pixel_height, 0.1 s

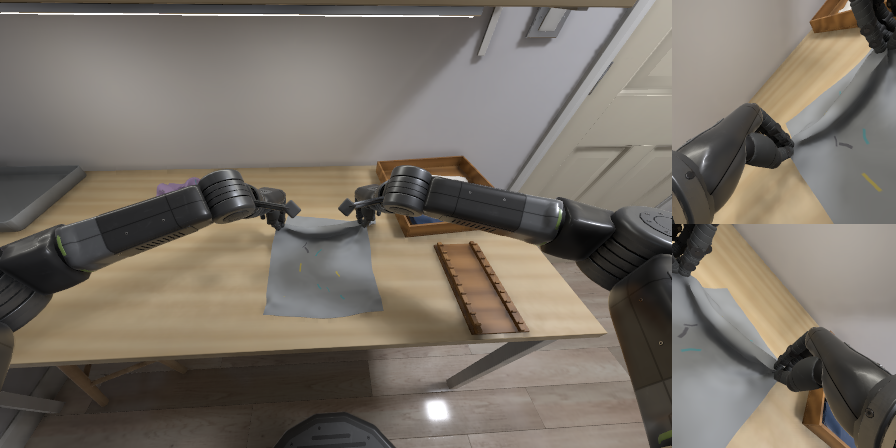R 75 433 428, -1 99 10, -31 -10 94, 0, tips 15 38 125, 22 50 125, 3 48 126, -13 47 122, -28 49 109. L -141 433 416, -1 99 10, -20 10 -97, 0, tips 15 -38 125, 21 -47 124, 4 -49 126, -12 -47 122, -28 -49 109. Base. Head -3 36. Camera 496, 1 72 69, 100 -1 0

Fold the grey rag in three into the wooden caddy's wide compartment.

R363212088509499500500t501514495i499493498m501497499r500500500l500500500 L277215087508500501500t501489497i499506498m500504498r500500500l500499500 B500500500 E500500
